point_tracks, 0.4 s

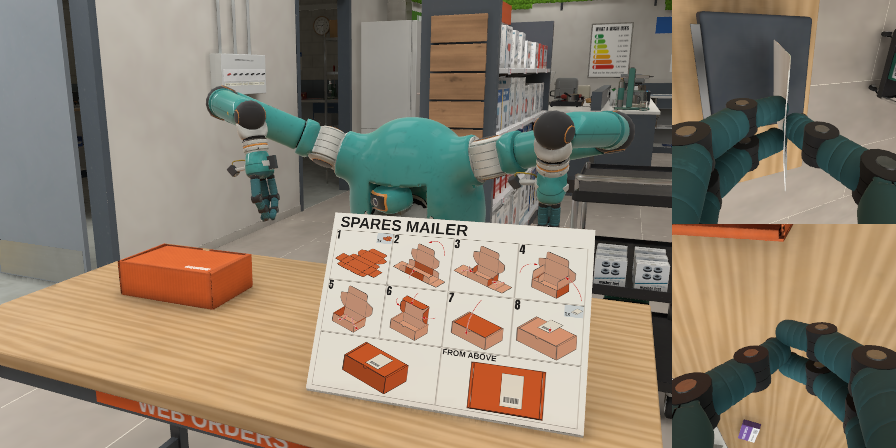R -162 -23 1460, 17 99 1, 33 -7 94, 0, tips 0 -5 144, 12 3 146, -12 3 146. L 446 13 1290, 17 80 57, 38 -59 71, 0, tips 0 8 145, 12 -6 146, -12 -5 146. Base. Camera 501, -1 -97 -24
0: (257.4, 162.8, 1.459)
1: (264.1, 213.3, 1.451)
2: (267.8, 212.9, 1.470)
3: (0.000, -0.005, 0.144)
4: (0.012, 0.003, 0.146)
5: (-0.012, 0.003, 0.146)
10: (551.1, 180.7, 1.221)
11: (550.0, 226.5, 1.297)
12: (548.7, 232.2, 1.283)
13: (0.000, 0.008, 0.145)
14: (0.012, -0.006, 0.146)
15: (-0.012, -0.005, 0.146)
base: (0.000, 0.000, 0.000)

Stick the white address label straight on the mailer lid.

0: (257.3, 162.7, 1.459)
1: (264.1, 213.2, 1.451)
2: (267.8, 212.7, 1.470)
3: (0.000, -0.004, 0.144)
10: (552.6, 165.2, 1.223)
11: (551.3, 211.8, 1.299)
12: (550.0, 217.3, 1.284)
13: (0.000, 0.002, 0.142)
14: (0.012, -0.001, 0.144)
15: (-0.012, 0.000, 0.144)
